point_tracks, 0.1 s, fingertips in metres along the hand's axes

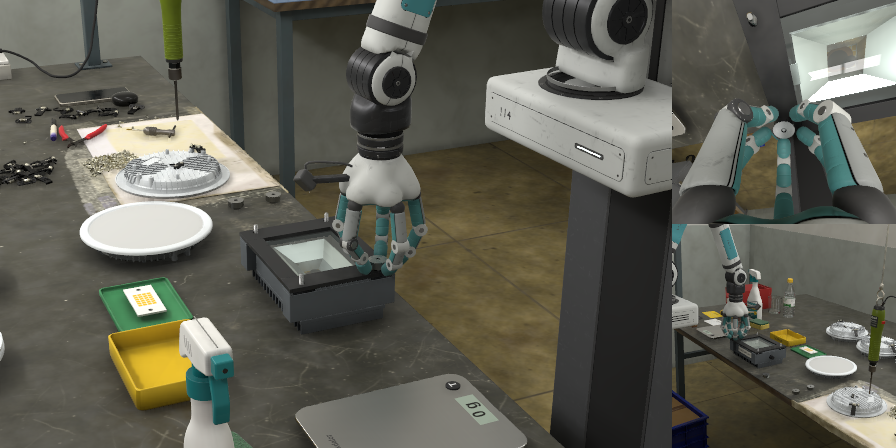R 57 46 1497, 0 92 39, 70 -28 66, 34, tips 0 -25 146, 24 -8 146, 15 20 146, -15 20 146, -24 -7 146. Camera 716, 0 -92 -39
0: (378.7, 172.9, 1.450)
1: (363.6, 263.2, 1.479)
2: (390.7, 251.1, 1.514)
3 thumb: (0.000, -0.025, 0.146)
4 index: (0.024, -0.008, 0.146)
5 middle: (0.015, 0.020, 0.146)
6 ring: (-0.015, 0.020, 0.146)
7 little: (-0.024, -0.007, 0.146)

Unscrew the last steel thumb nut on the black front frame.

0: (378.7, 172.7, 1.450)
1: (365.2, 262.4, 1.481)
2: (389.1, 251.7, 1.512)
3 thumb: (0.000, -0.021, 0.146)
4 index: (0.020, -0.006, 0.146)
5 middle: (0.012, 0.017, 0.146)
6 ring: (-0.012, 0.018, 0.146)
7 little: (-0.020, -0.006, 0.146)
